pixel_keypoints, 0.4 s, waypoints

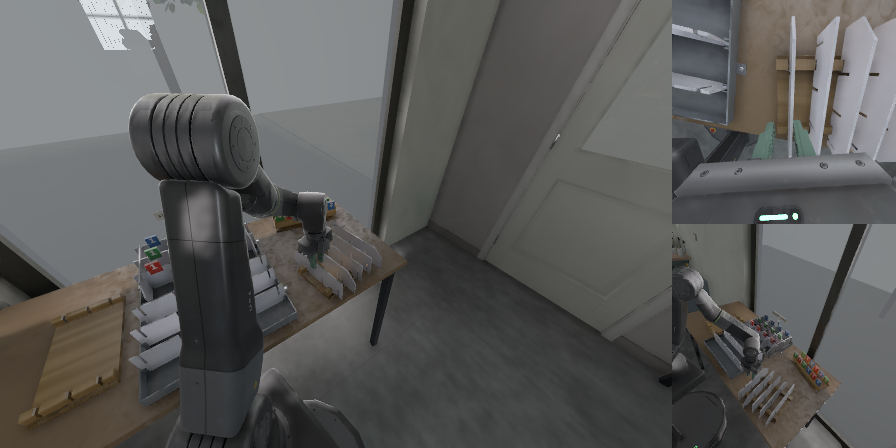R -64 127 755, -1 78 62, 63 -48 61, 25. Base. Head -49 38. Camera 701, 0 -78 -62

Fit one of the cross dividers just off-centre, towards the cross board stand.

R484512512482557513491546509 B500500500
